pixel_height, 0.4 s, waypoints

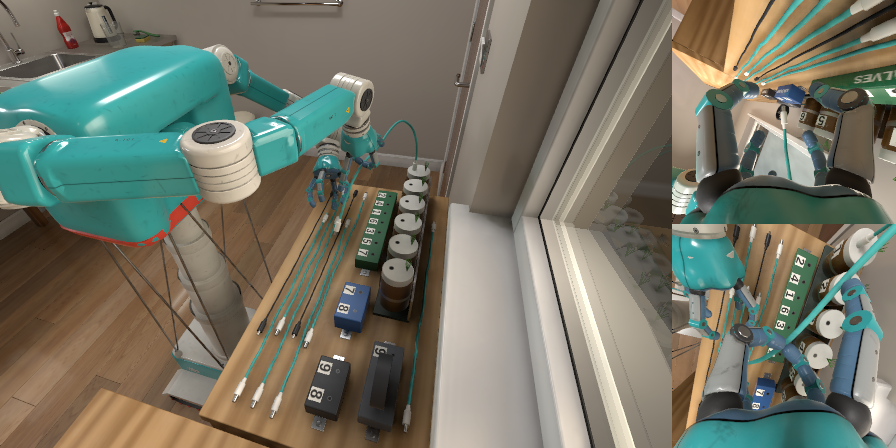R 51 428 712, 15 92 35, 75 13 -65, 1, tips 0 -7 112, 76 0 121, 0 7 112, -85 0 118. L -41 552 728, -2 60 -80, 33 76 56, 72, tips 0 43 123, 43 0 123, 0 -43 123, -43 0 123. Base. Camera 672, -2 66 75, 100 4 0

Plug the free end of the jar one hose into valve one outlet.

R362163243500500500499t500507494i500500500m500488491r500500500 L329204120500500500476t500487500i487500500m500513500r513500500 B500500500
